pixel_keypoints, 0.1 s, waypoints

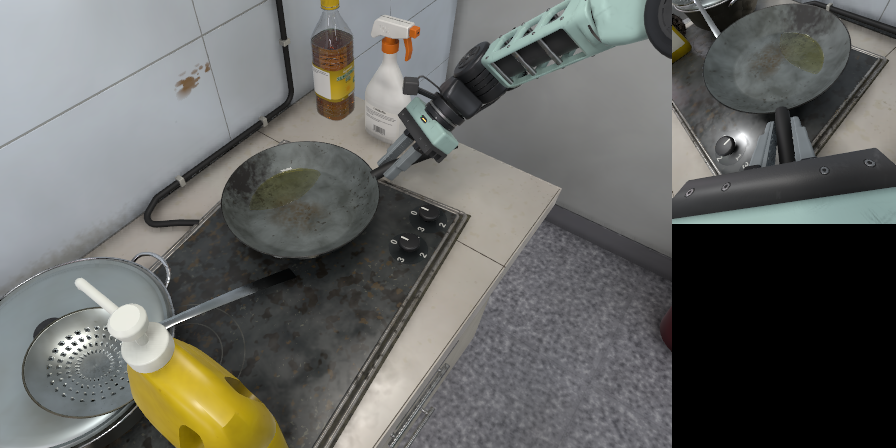R 96 -103 862, -65 64 40, -32 -72 62, 21. Camera 686, -5 -64 -77

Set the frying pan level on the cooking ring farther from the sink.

R595347527550421533546411517
